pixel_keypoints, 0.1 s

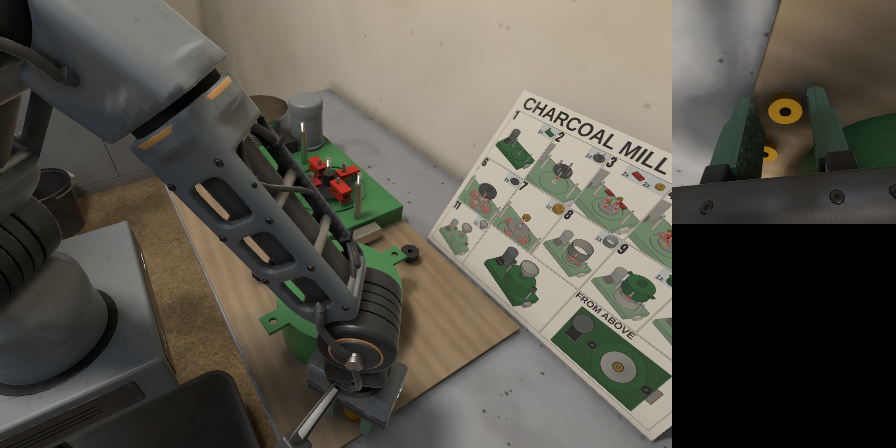R 21 224 472, -1 74 67, -88 -33 35, 35. Base. Camera 521, 1 -74 -67

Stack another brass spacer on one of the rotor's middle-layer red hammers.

R520705520535793517497760516 B500500500
